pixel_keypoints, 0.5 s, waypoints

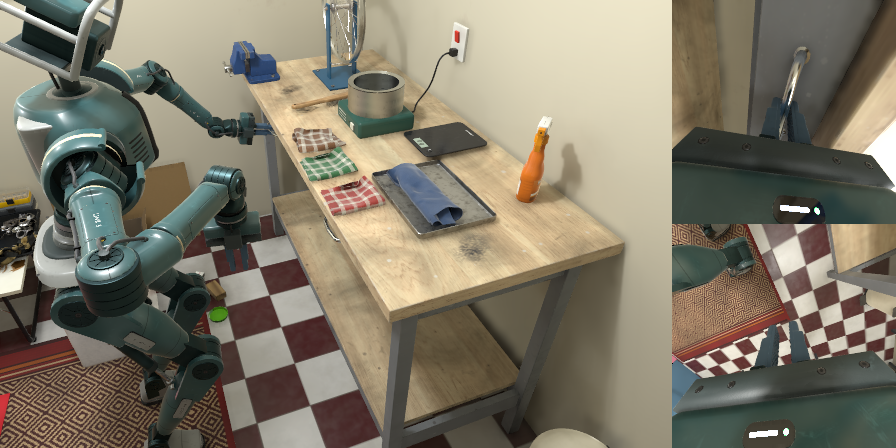R -210 86 1082, 1 79 61, 99 -11 13, 16. L -246 -358 1898, 92 -4 39, 20 -82 -54, 11. Base. Camera 1647, -1 -79 -61

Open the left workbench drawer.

R395492499394559500411556500 L354368473387366475387374472 B500500500
